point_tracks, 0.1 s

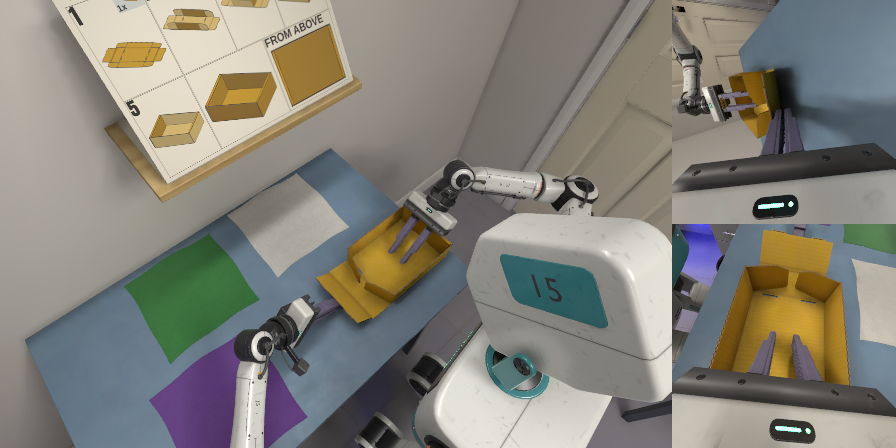R 169 81 1083, -50 77 39, -67 -63 39, 30. L 1 194 988, 62 -17 76, -42 75 51, 4. Base. Camera 969, 2 -54 -84
0: (424.2, 218.5, 1.036)
1: (404.7, 259.5, 1.073)
2: (391.1, 247.1, 1.093)
10: (301.7, 319.6, 0.896)
11: (333.3, 305.4, 0.994)
12: (337.5, 299.0, 0.981)
base: (0.000, 0.000, 0.000)

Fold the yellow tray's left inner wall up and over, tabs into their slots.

0: (424.5, 218.0, 1.027)
1: (404.7, 259.0, 1.066)
2: (391.2, 246.4, 1.086)
10: (301.5, 319.2, 0.896)
11: (332.8, 305.5, 0.995)
12: (337.5, 298.3, 0.981)
